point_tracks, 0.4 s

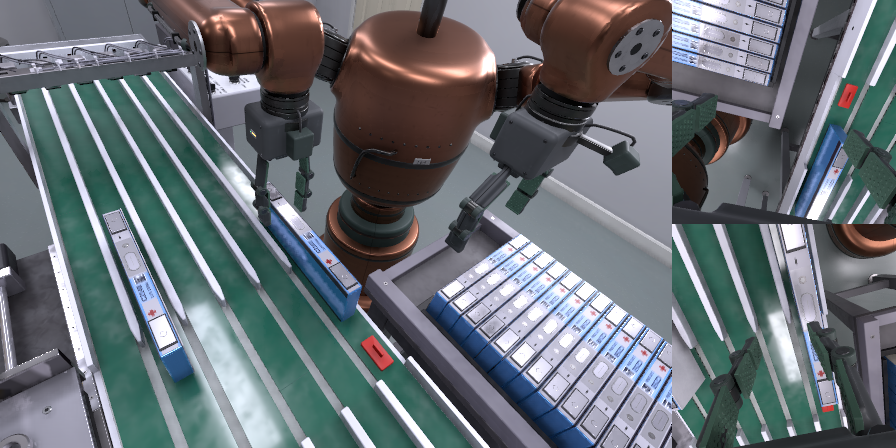R -90 -31 593, -12 70 71, 80 -36 49, 58. L 222 4 516, -12 69 71, -80 36 -48, 138. Camera 577, 11 -70 -71
0: (283.1, 144.4, 0.508)
1: (261.7, 212.3, 0.574)
2: (301.3, 197.3, 0.612)
10: (525.1, 159.4, 0.431)
11: (450.6, 246.8, 0.478)
12: (513.3, 207.7, 0.554)

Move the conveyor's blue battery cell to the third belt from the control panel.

0: (308.3, 141.1, 0.523)
1: (285.3, 207.7, 0.589)
2: (322.5, 193.0, 0.627)
10: (525.0, 159.2, 0.431)
11: (450.6, 246.7, 0.478)
12: (513.3, 207.6, 0.554)
